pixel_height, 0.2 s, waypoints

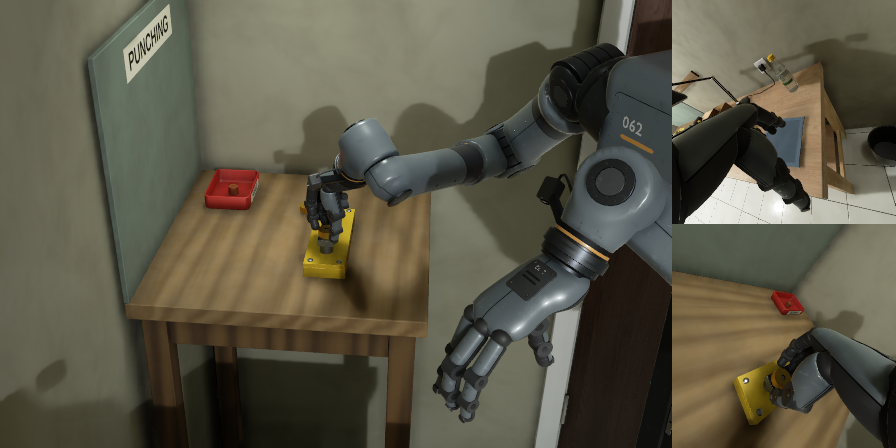R -17 747 1279, -1 100 0, -46 0 89, 35, tips 16 21 123, 26 73 125, 6 72 124, -13 42 61. L 164 568 680, 0 100 0, 90 0 44, 96, tips 17 13 122, 29 -106 123, 6 -107 125, -18 -107 121. Base. Camera 822, 0 50 87, 100 0 0

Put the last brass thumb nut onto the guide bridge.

R325227075500500500501t500499500i500500500m500500499r500499505 L498371254 B500500500
